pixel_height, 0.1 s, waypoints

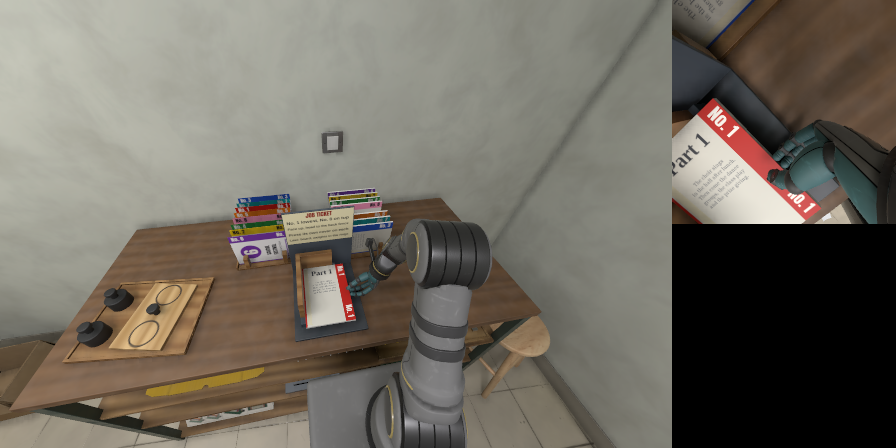R 49 645 399, -87 47 -15, 46 88 7, 12, tips 12 27 104, 18 52 105, 3 52 105. Base. Camera 695, 0 67 74, 100 0 0

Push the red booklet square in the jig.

R355284071500500500501t500500499i500501500m500500500 B499501500
